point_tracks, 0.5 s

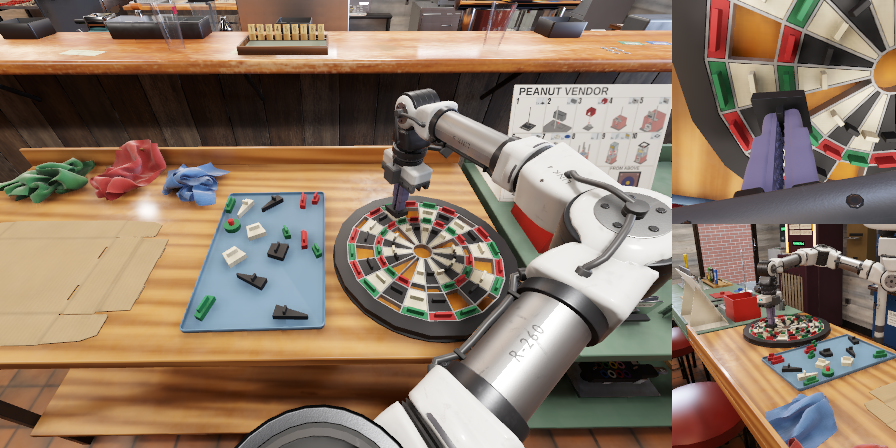R 149 -48 691, 0 72 69, 44 62 -65, 4. Base. Camera 526, 0 -72 -69
0: (406.5, 158.1, 0.608)
1: (394.9, 199.7, 0.698)
2: (400.8, 205.5, 0.683)
base: (0.000, 0.000, 0.000)

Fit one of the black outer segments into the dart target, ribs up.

0: (423.7, 155.0, 0.643)
1: (412.9, 195.0, 0.734)
2: (414.6, 200.0, 0.719)
